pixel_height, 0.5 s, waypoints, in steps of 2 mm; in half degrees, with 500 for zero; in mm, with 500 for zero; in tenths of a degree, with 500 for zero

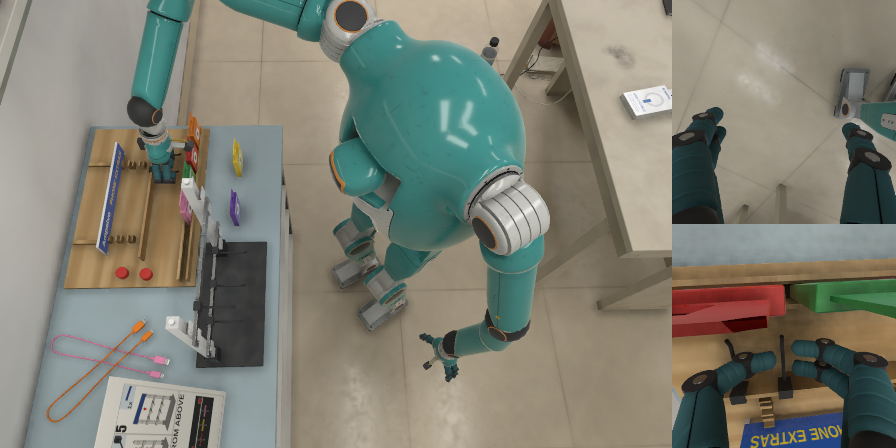R -403 1108 622, -4 100 -9, 3 -9 -100, 14, tips 0 -16 129, 12 15 130, -12 15 130. L 359 1565 222, 0 100 0, -55 0 84, 126, tips 0 75 145, 12 -74 147, -12 -74 147. Base. Camera 1916, 2 92 40, 100 -3 0

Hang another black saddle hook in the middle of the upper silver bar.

R170173400500500500499t500503500i500498500m500498500 L436356176 B500500500
